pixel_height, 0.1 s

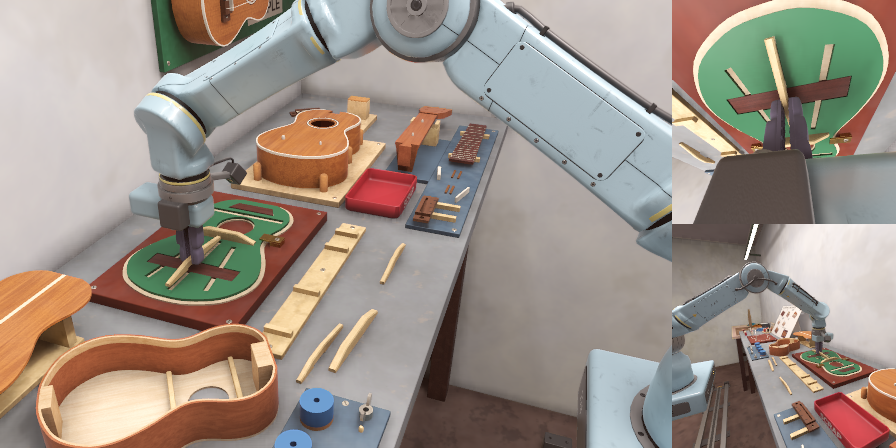R -185 444 711, 0 100 0, -94 0 34, 5. Base. Camera 488, 1 49 87, 100 -2 0

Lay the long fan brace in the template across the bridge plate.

R193253042500500500495 B500500500
